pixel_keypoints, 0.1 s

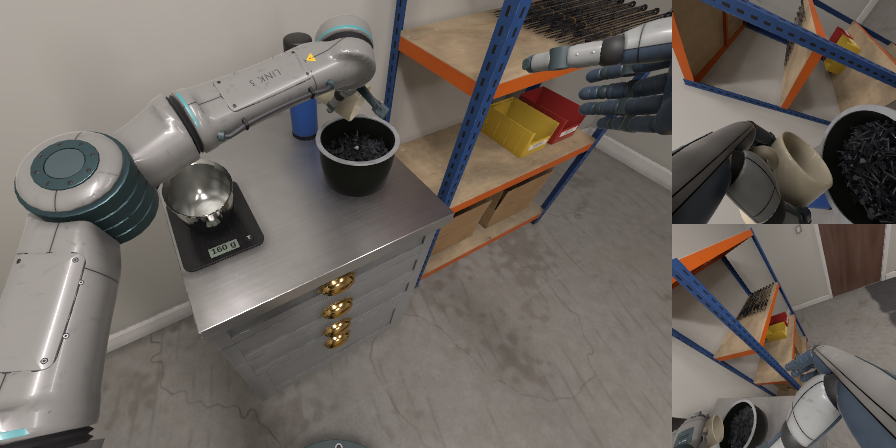R 234 -150 323, -52 -24 82, 85 -7 52, 93, tips 15 -10 122, 21 103 119, 4 105 123, -13 105 119, -28 101 98. L 15 -265 655, -34 18 92, -53 77 -35, 71, tips 15 -5 123, 21 -92 122, 4 -89 123, -13 -89 119, -28 -87 105. Camera 571, 0 -64 -77

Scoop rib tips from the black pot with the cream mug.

R892238499703258499757287499 L540259543496317531517287525t501453486i500522501m500515498r501506500l500500500
